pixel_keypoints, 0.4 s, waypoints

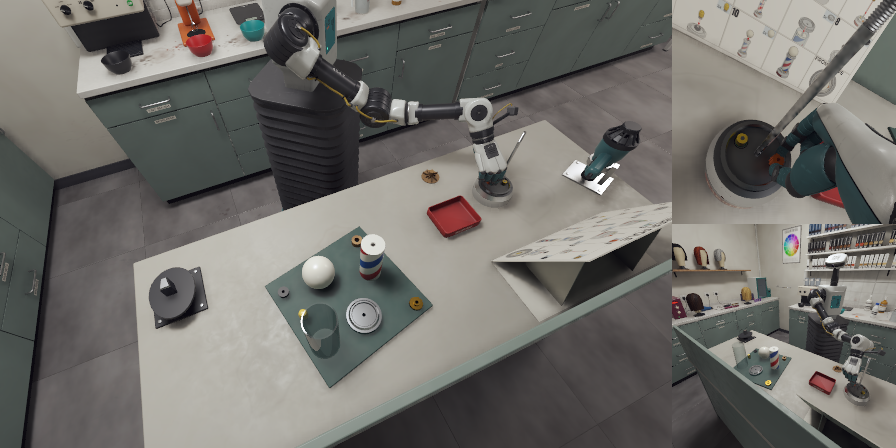R 488 -140 1008, 20 54 81, 28 77 -58, 2, tips 16 35 124, 16 58 125, 6 45 63, -10 42 56, -22 42 51. Base. Camera 841, -4 -57 -82

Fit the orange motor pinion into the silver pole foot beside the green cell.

R659395506650433502653437508t502515495i502484494m500500500r500500500l500500500 B500500500
